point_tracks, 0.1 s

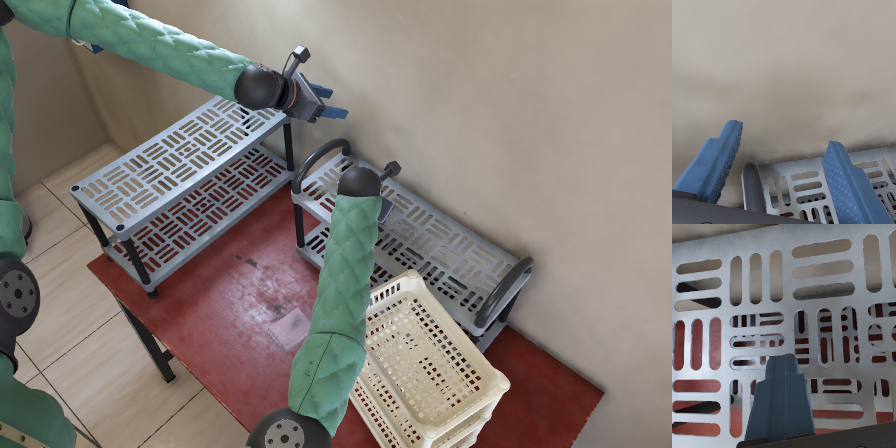R 77 -34 1255, 15 15 98, 83 52 -21, 0. L -4 -263 1203, 72 0 69, 47 74 -49, 60. Camera 1234, 0 -62 -78
0: (363.6, 197.8, 1.137)
1: (365.2, 205.8, 1.257)
2: (372.6, 210.3, 1.252)
10: (290.1, 93.3, 1.121)
11: (341.8, 114.0, 1.184)
12: (324.7, 90.9, 1.223)

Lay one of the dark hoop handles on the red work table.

0: (363.6, 197.8, 1.137)
1: (365.2, 205.8, 1.257)
2: (372.6, 210.3, 1.253)
10: (291.0, 97.2, 1.126)
11: (338.4, 120.3, 1.200)
12: (318.6, 99.5, 1.239)
